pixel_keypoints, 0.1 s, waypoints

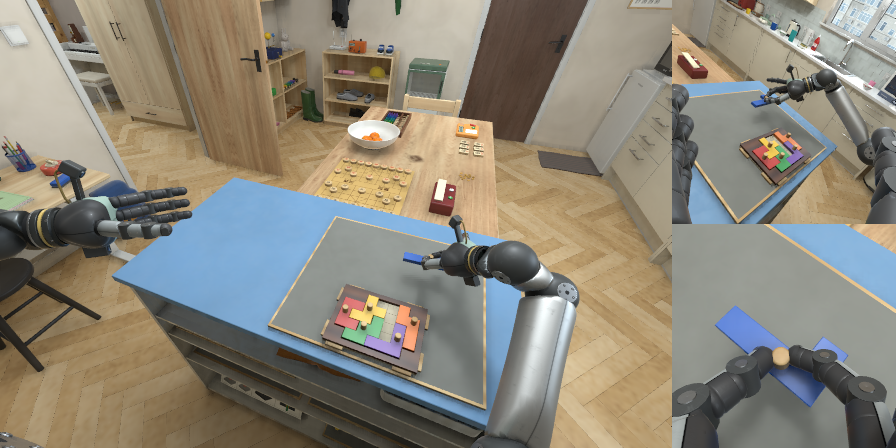R 244 84 728, -27 7 96, 91 -30 28, 7, tips 0 -16 144, 23 103 128, 0 9 145, -23 97 134. L -271 -15 475, 96 -13 26, 29 32 -90, 126, tips 0 76 145, 23 -74 147, 0 -74 147, -23 -74 147. Camera 1492, 0 -76 -65

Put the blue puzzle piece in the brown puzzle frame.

R631545497593546497598541495t500518491i500500500m500472484r500502498 L250499499324507499345468499
